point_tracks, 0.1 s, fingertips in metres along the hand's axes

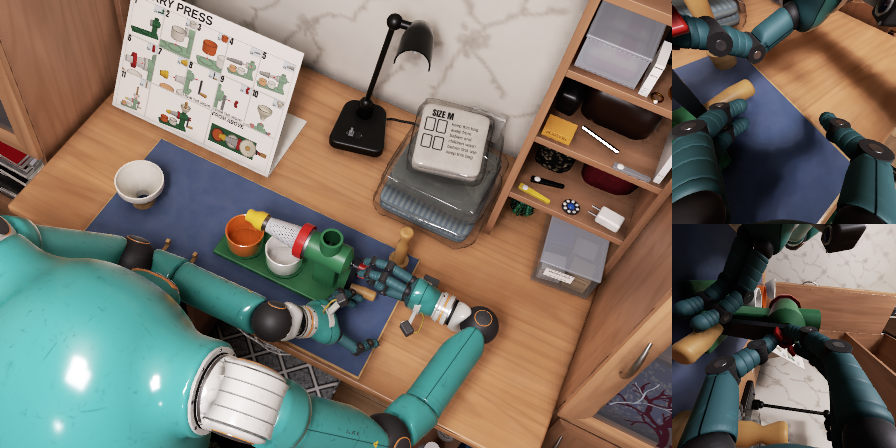R 61 92 1506, -89 -42 18, 2 -43 -90, 11, tips 0 -15 146, 12 8 147, -12 18 147. L 53 194 1543, 71 9 70, 37 80 -47, 80, tips 0 49 145, 12 -48 147, -12 -48 147. Base. Camera 1442, 8 -54 -84
0: (423.1, 297.9, 1.484)
1: (366.1, 273.8, 1.519)
2: (367.0, 267.7, 1.492)
3 thumb: (0.000, -0.015, 0.146)
4 index: (0.012, 0.008, 0.147)
5 middle: (-0.012, 0.018, 0.147)
10: (317.6, 320.9, 1.459)
11: (371.4, 342.9, 1.519)
12: (352.2, 299.7, 1.567)
13 thumb: (0.000, 0.049, 0.145)
14 index: (0.012, -0.048, 0.147)
15 middle: (-0.012, -0.048, 0.147)
base: (0.000, 0.000, 0.000)

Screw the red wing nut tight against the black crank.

0: (423.1, 297.7, 1.484)
1: (365.2, 274.6, 1.511)
2: (367.9, 267.0, 1.500)
3 thumb: (0.000, -0.002, 0.141)
4 index: (0.012, 0.001, 0.142)
5 middle: (-0.012, 0.007, 0.143)
10: (317.8, 321.0, 1.460)
11: (371.6, 342.9, 1.520)
12: (352.2, 299.5, 1.567)
13 thumb: (0.000, 0.050, 0.145)
